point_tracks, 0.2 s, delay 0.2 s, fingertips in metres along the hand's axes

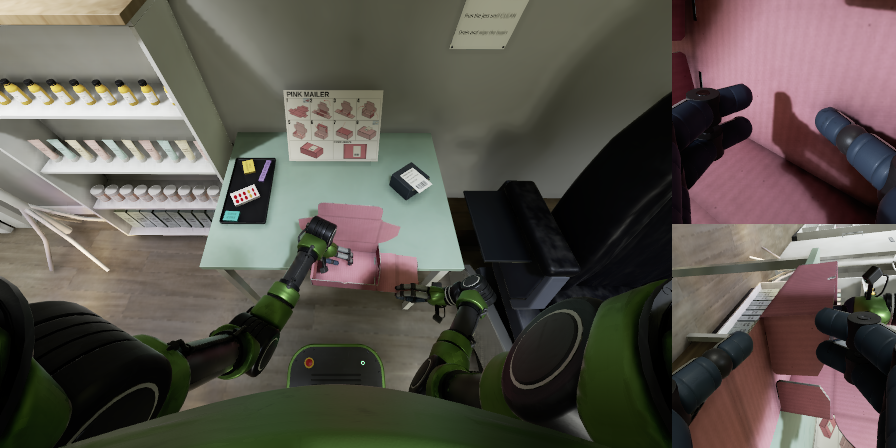R 218 237 887, -96 1 28, -24 -53 -81, 39, tips 0 -29 145, 12 28 146, -12 28 147. L 23 137 963, 56 44 71, -83 24 50, 40, tips 0 29 146, 12 -28 146, -12 -28 147. Base. Head 0 60. Camera 936, 0 -50 -87
0: (437.4, 295.5, 0.854)
1: (399.8, 295.9, 0.911)
2: (399.0, 290.4, 0.863)
3 thumb: (0.000, -0.029, 0.145)
4 index: (0.012, 0.028, 0.146)
5 middle: (-0.012, 0.028, 0.147)
10: (321.9, 248.0, 0.878)
11: (334.5, 261.6, 0.978)
12: (348.2, 258.8, 0.948)
13 thumb: (0.000, 0.029, 0.146)
14 index: (0.012, -0.028, 0.146)
15 middle: (-0.012, -0.028, 0.147)
base: (0.000, 0.000, 0.000)
head: (0.001, 1.047)

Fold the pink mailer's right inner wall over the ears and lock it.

0: (442.2, 300.5, 0.894)
1: (405.7, 295.5, 0.953)
2: (406.2, 293.3, 0.899)
10: (321.3, 249.5, 0.887)
11: (331.0, 263.5, 0.993)
12: (350.7, 259.6, 0.949)
13 thumb: (0.000, 0.056, 0.147)
15 middle: (-0.012, -0.027, 0.147)
